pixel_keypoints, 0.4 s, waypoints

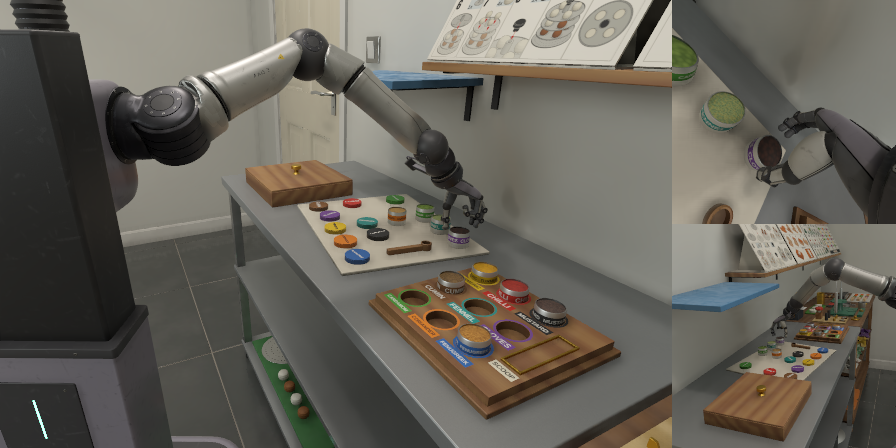R 275 -2 941, 0 93 38, 96 -11 26, 57, tips 12 4 104, 20 73 105, 5 74 106, -8 34 55. Base. Camera 416, 0 -92 -38

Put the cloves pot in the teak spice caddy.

R629431507605512506639505507t500500500i500500500m500500500r500500500 B500500500
